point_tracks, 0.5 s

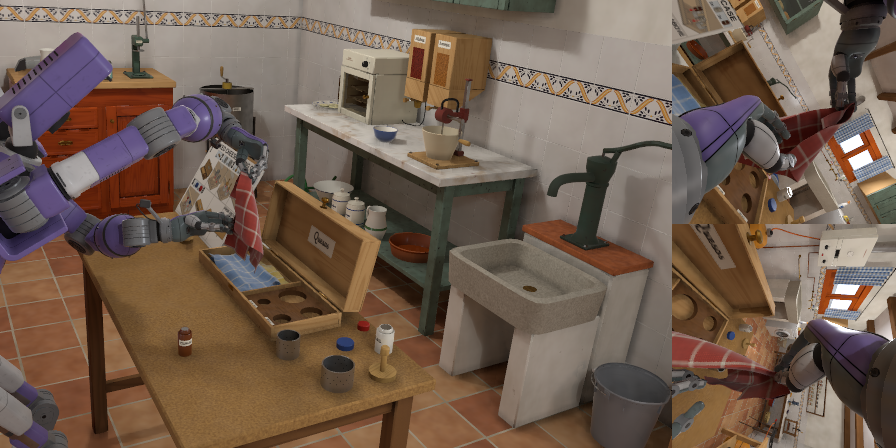R -210 -117 1720, 4 83 -56, 99 3 12, 0, tips 15 36 123, 21 47 125, 3 44 124, -13 47 121. L -283 1 1738, 90 12 -42, -44 29 -85, 27, tips 15 -26 124, 21 -67 125, 4 -68 125, -13 -68 122. Base. Camera 877, 8 -93 -35
0: (252.7, 139.7, 1.787)
1: (247.3, 176.1, 1.719)
2: (255.3, 176.4, 1.721)
3: (0.015, 0.036, 0.123)
4: (0.021, 0.047, 0.125)
5: (0.003, 0.044, 0.124)
6: (-0.013, 0.047, 0.121)
10: (184.6, 217.9, 1.788)
11: (217.5, 226.0, 1.718)
12: (228.1, 220.7, 1.757)
13: (0.015, -0.026, 0.124)
14: (0.021, -0.067, 0.125)
15: (0.004, -0.068, 0.125)
16: (-0.013, -0.068, 0.122)
base: (0.000, 0.000, 0.000)

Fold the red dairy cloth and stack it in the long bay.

0: (252.7, 139.6, 1.786)
1: (247.2, 176.1, 1.719)
2: (255.3, 176.4, 1.721)
3: (0.019, 0.065, 0.110)
4: (0.019, 0.029, 0.115)
5: (0.005, 0.037, 0.120)
10: (196.6, 219.5, 1.771)
11: (230.3, 227.8, 1.701)
12: (240.8, 222.4, 1.740)
